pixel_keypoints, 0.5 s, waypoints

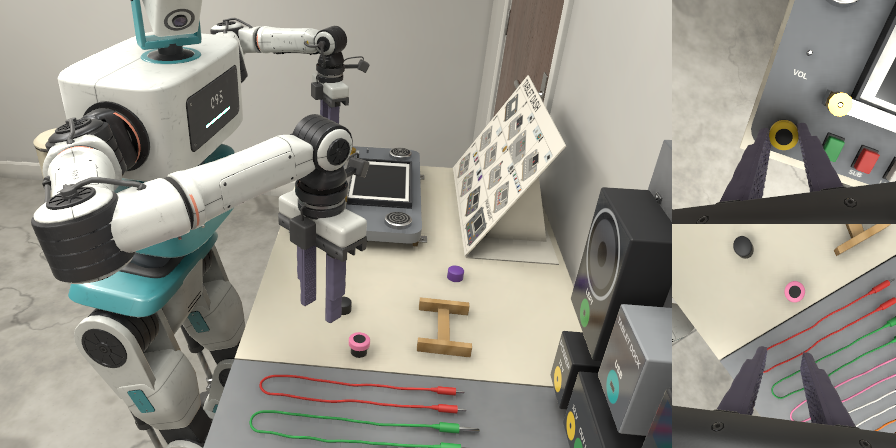R -23 119 908, -2 85 52, 70 38 -60, 43. L -18 -213 1583, -2 85 52, 39 49 -78, 34. Base. Camera 720, 2 -85 -52

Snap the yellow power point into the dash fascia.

R484516500470603500499632500 L493323508495393510489383505 B500500500
